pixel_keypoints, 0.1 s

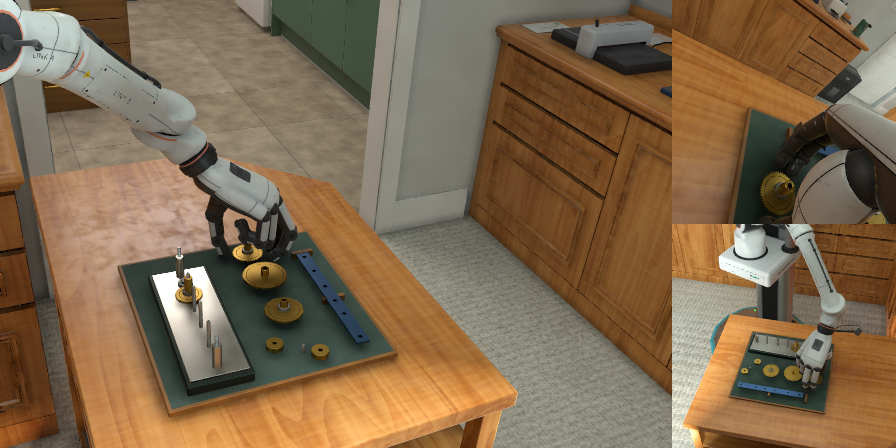R -157 44 1337, -7 84 53, 99 2 10, 63, tips 21 24 177, 34 109 178, 9 108 178, -14 57 94, -30 55 84. Base. Camera 792, 7 -85 -53

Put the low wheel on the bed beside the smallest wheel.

R412449500390535500433536500t500503500i500498500m500498500r500500499l500500500 B500500500
